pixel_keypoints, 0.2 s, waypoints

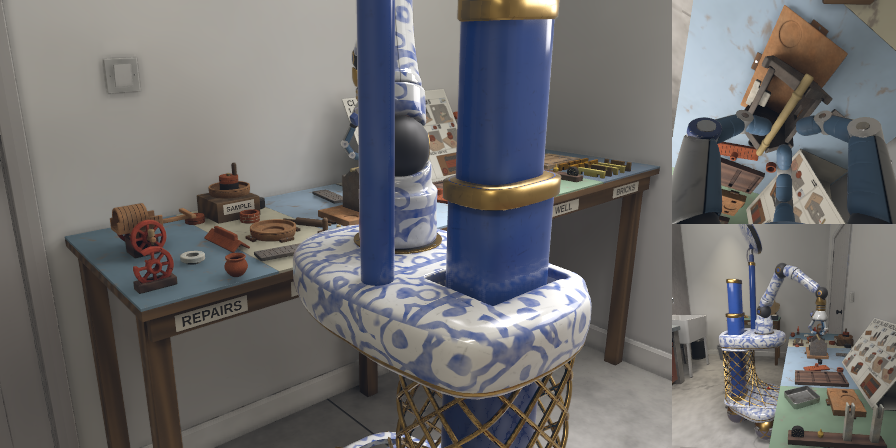R 84 -162 1558, 4 95 29, -59 -22 77, 31, tips 0 -24 133, 20 11 132, -20 12 132. Base. Camera 442, -3 -96 -29

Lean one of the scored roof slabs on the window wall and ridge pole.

R531332500539405497525401502t500493506i506504506m493503506 B500500500
